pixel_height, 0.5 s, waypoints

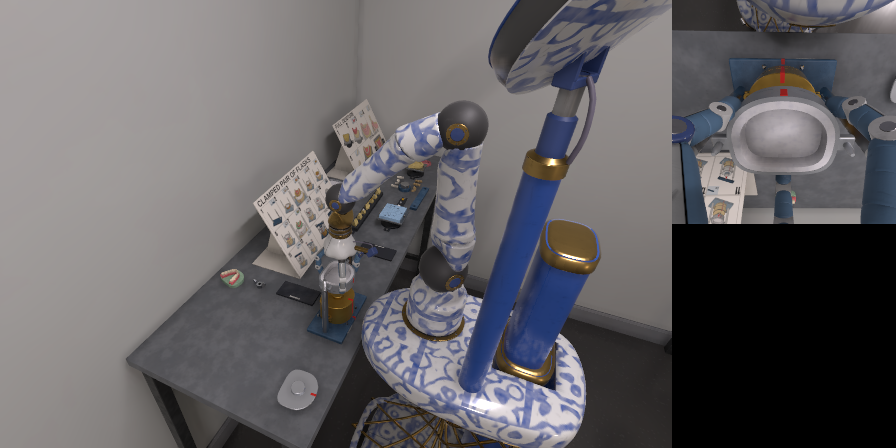R 11 739 795, 0 100 0, -81 0 -59, 90, tips 0 -53 146, 45 26 146, -47 26 146. Base. Camera 902, 0 58 82, 100 0 0

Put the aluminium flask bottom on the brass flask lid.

R339285124500500501485t500525496i465484491m535481491 B500500500
